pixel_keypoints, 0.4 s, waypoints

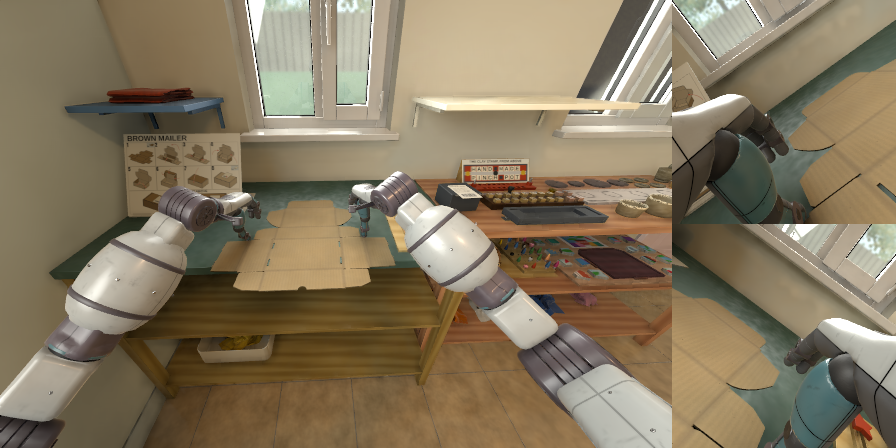R 76 -27 789, -7 59 80, -21 -79 57, 116, tips 21 -11 152, 30 126 155, 6 126 154. L -277 2 755, 6 58 81, -12 81 -57, 64, tips 22 -16 153, 30 -100 154, 6 -101 155. Base. Head -3 33. Camera 444, 0 -84 -54

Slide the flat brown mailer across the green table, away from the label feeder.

R525433484528497478508460471t501501501i500500500m500500500 L400465371413521398423479399t499503500m500499500 B500500500 E500501
